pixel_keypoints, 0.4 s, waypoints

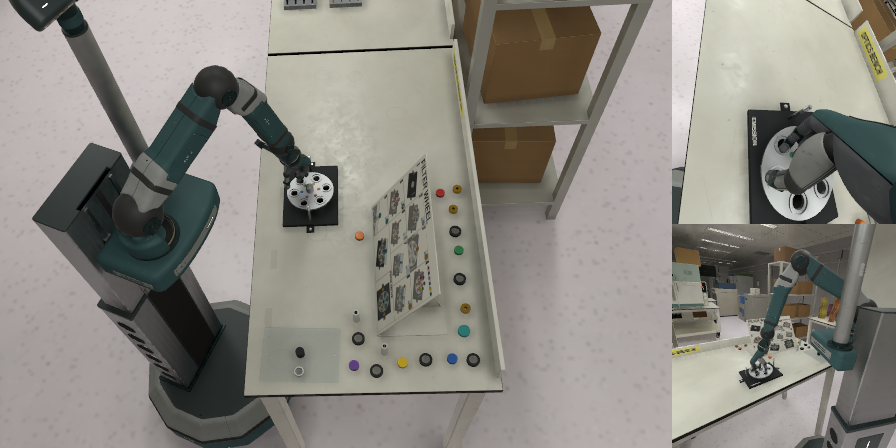R -130 -128 1974, -21 72 66, 66 -40 64, 19, tips 15 23 124, 15 70 125, 7 43 74. Base. Camera 2565, -6 -52 -85

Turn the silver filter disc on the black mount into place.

R460407488447457487458449490t500500500i500500500m500500500 B500500500
